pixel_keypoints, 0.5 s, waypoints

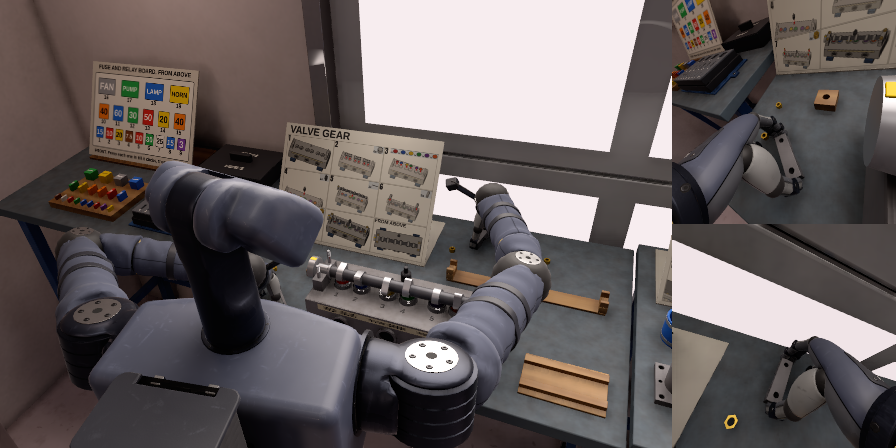R 364 27 1381, -11 72 69, 60 -51 62, 69, tips 15 6 124, 23 89 125, 7 90 125, -10 40 61, -21 39 55. L -131 170 1253, 31 73 61, 33 52 -79, 69, tips 15 -6 124, 24 -90 125, 6 -90 125, -10 -40 62, -21 -40 56. Base. Camera 874, -8 -81 -58

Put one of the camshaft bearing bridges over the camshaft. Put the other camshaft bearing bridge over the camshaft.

R657462500636527503649503497t501522499i499488500m500488499r500501497l500500497 L420523471444597474439566467t501479498i499511500m500511499r500500496l500500497 B500500500
